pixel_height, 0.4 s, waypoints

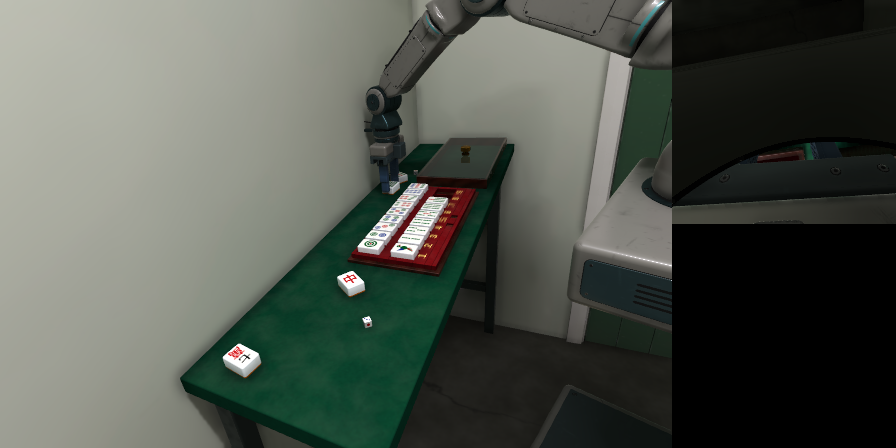R 93 397 1011, 0 100 0, 55 0 84, 45. Camera 421, -6 44 90, 99 14 0

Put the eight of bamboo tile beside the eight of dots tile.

R389171058500502500492
